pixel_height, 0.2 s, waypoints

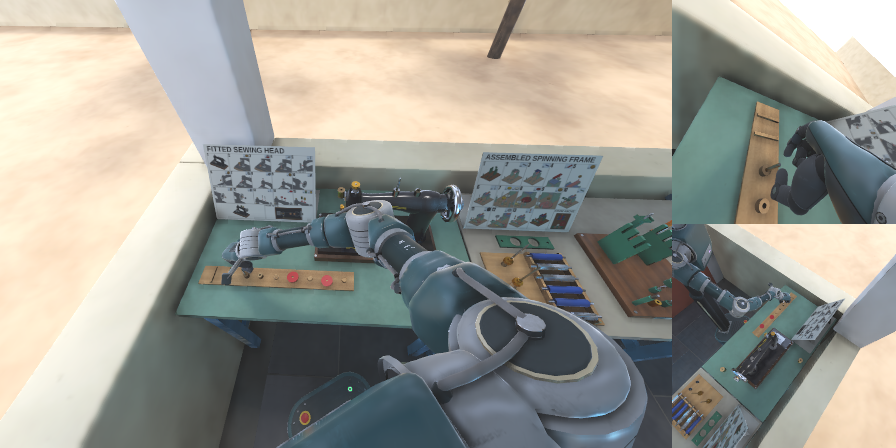R -315 722 356, 0 100 0, -91 0 42, 9, tips 17 30 106, 18 65 108, 6 43 74, -10 40 66, -21 39 60. Base. Head -27 53. Camera 791, 0 80 60, 100 0 0

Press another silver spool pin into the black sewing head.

R243268056500500500501t500499501i501500500m500500499r500500500l500500500 B500500500
